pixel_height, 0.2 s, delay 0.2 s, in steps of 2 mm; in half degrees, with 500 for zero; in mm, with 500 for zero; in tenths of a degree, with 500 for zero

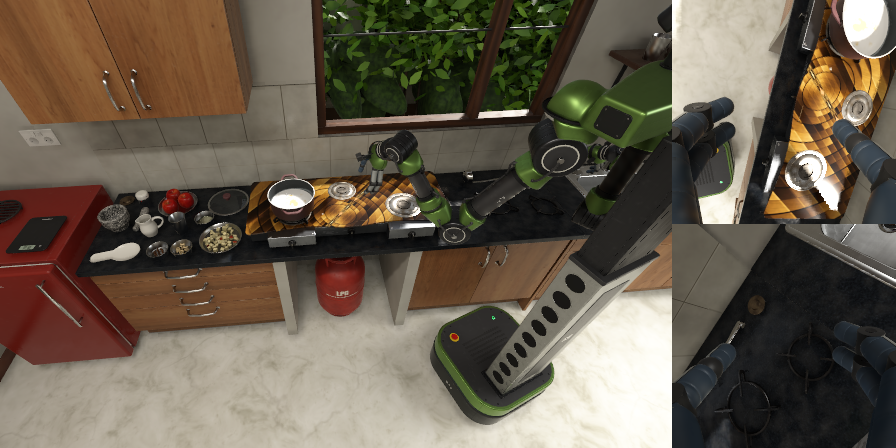R 1120 932 1317, 13 80 59, 73 33 -60, 83, tips 0 -51 145, 12 50 147, -12 50 147. L 98 750 967, -31 94 13, -25 -22 94, 84, tips 0 51 146, 12 -50 147, -12 -50 147. Base. Camera 1982, -1 71 71, 100 1 0

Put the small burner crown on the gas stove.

R581162526500500500501t500500500i500499500m500499500 L364179616500500500501t500500500i500500500m500500500 B504496507
